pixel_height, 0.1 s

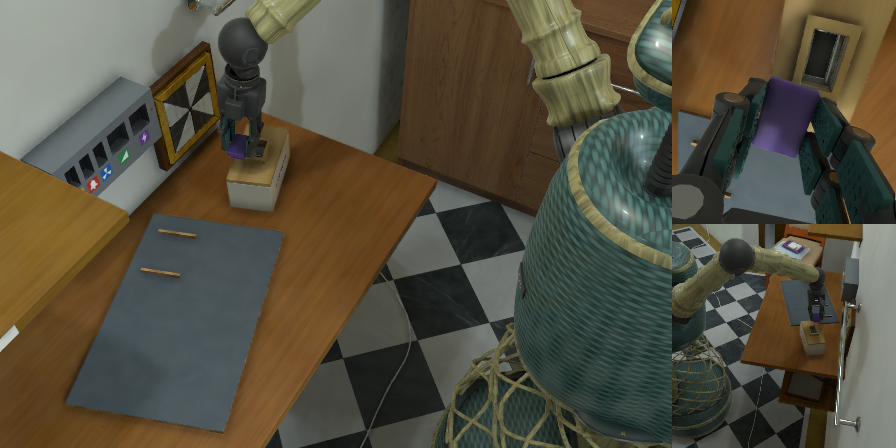R -192 984 1069, -12 99 1, 96 12 -25, 37. Camera 1142, 0 76 65, 100 0 0

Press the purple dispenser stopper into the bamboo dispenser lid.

R251130153501494499491
